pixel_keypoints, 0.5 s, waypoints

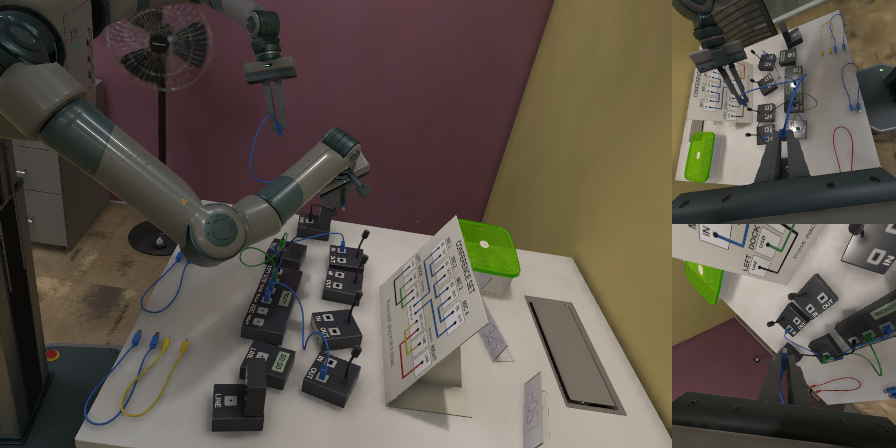R 11 -60 1434, 1 37 93, -88 45 -17, 11. L -149 -257 1500, 14 99 8, -99 14 5, 11. Base. Camera 949, 15 -85 -51

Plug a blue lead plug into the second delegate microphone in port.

R503431500507460499500466500 L435283499439353499446351499 B549541459
